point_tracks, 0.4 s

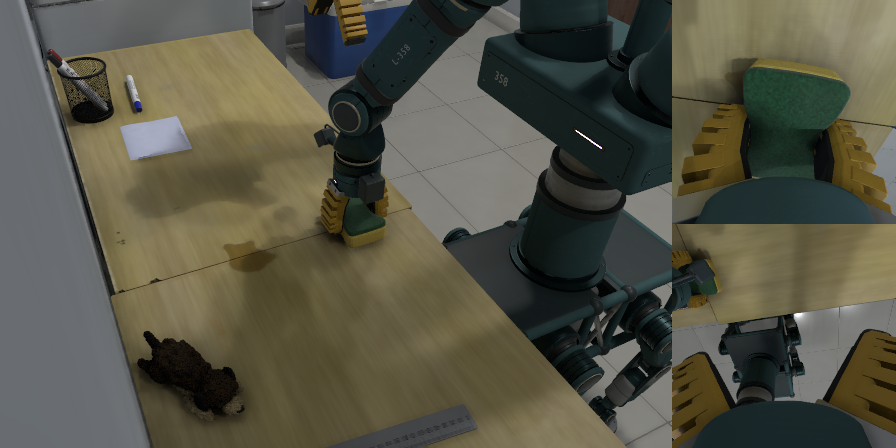R -1 -304 962, -3 77 64, -44 -59 68, 87. L 28 -11 963, -3 76 64, 90 -27 35, 50. Camera 1381, 3 -76 -64
0: (336.9, -53.7, 0.885)
1: (349.9, 40.9, 0.926)
2: (319.7, 15.1, 0.998)
10: (357.0, 151.6, 0.885)
11: (372.8, 210.4, 0.975)
12: (333.2, 222.1, 0.950)

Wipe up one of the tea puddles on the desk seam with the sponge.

0: (336.7, -53.6, 0.885)
1: (349.7, 40.9, 0.926)
2: (319.6, 15.2, 0.998)
10: (330.2, 159.1, 0.871)
11: (347.5, 218.5, 0.960)
12: (308.6, 229.9, 0.937)
